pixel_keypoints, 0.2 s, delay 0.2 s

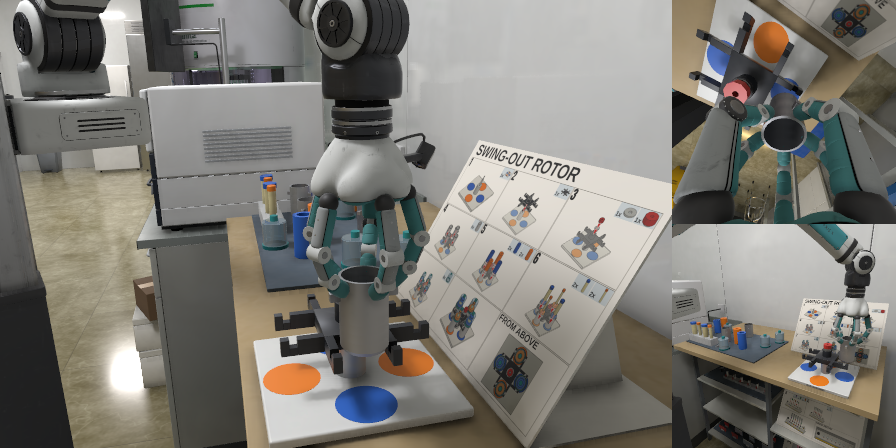R 29 56 567, 2 96 28, -21 28 -94, 47, tips 0 -32 146, 30 -10 146, 18 26 146, -18 26 146, -30 -9 146. Base. Camera 376, -3 -96 -27

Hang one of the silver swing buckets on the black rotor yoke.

R526439511531587498523618523t500517492i479505490m488481490r512483491l521505491
